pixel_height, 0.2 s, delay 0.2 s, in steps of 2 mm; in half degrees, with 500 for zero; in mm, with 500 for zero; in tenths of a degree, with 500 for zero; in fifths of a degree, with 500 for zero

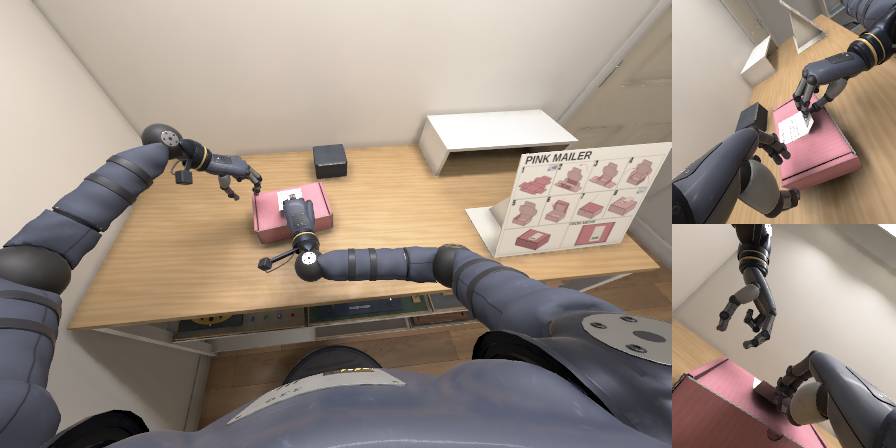R -131 514 424, -21 64 74, -17 -77 61, 0, tips 14 42 123, 23 53 125, 5 52 124, -10 43 56, -22 42 51. L -264 481 453, 2 100 1, -90 2 -43, 40, tips 15 -19 124, 23 -74 125, 6 -74 125, -10 -41 66, -21 -39 59. Base. Head -10 55. Camera 1412, 0 81 58, 100 0 0

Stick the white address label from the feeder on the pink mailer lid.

R291207449500500500500t500515494i499491496m500492496r499500501l501500501 L271191458500500500501t500500500i500500500r500500500l501500501 B500500500
